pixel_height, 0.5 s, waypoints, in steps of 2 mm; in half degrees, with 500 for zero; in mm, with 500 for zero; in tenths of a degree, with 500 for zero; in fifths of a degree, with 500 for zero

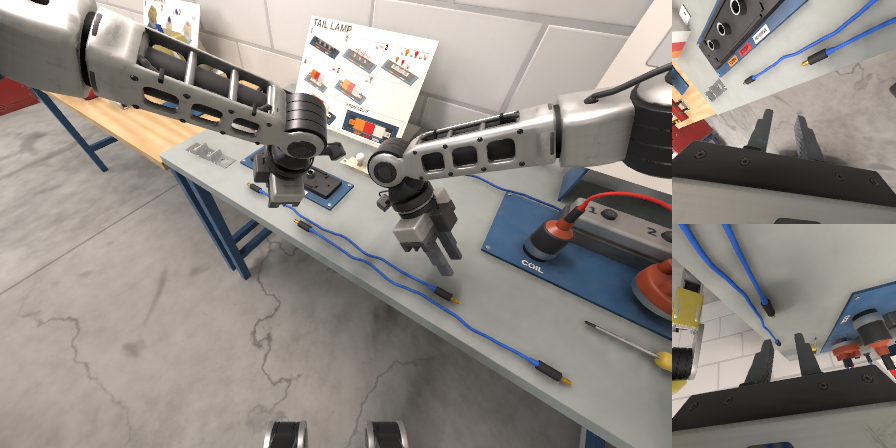R 202 408 252, 56 73 -39, 60 -2 80, 30. L -121 358 374, -38 86 34, 15 42 -90, 31. Base. Head 0 50. Camera 1295, 0 77 64, 100 0 0

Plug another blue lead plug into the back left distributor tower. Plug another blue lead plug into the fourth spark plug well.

R448278431488497487500 L262184453488529530501 B500500501 E500499
